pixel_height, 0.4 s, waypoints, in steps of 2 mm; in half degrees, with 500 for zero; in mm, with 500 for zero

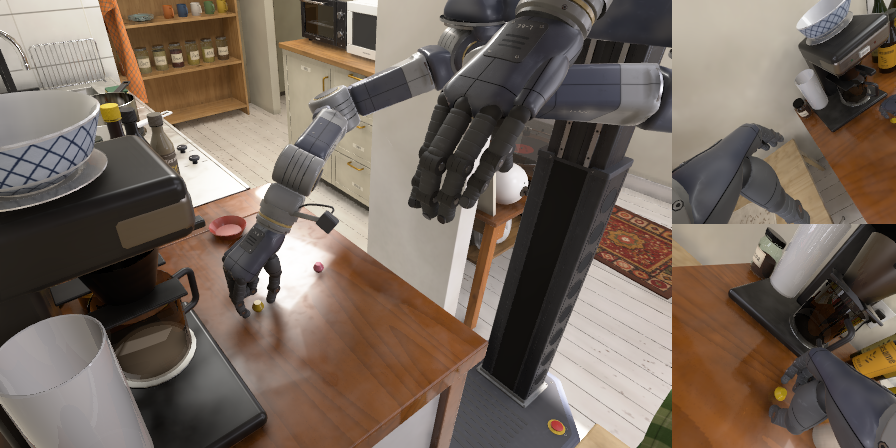R -135 528 548, 0 100 0, -73 0 -68, 21, tips 15 22 124, 15 72 125, 7 44 74, -10 40 66, -22 39 60. L 120 193 365, 0 100 0, 79 0 61, 96, tips 15 12 123, 21 -106 124, 4 -106 125, -13 -107 122, -28 -104 102. Camera 1462, 0 56 83, 100 1 0

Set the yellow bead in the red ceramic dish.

R257303467499501499496t500504500i500496500m500500500r500501499l500500500 L465177635500500500500
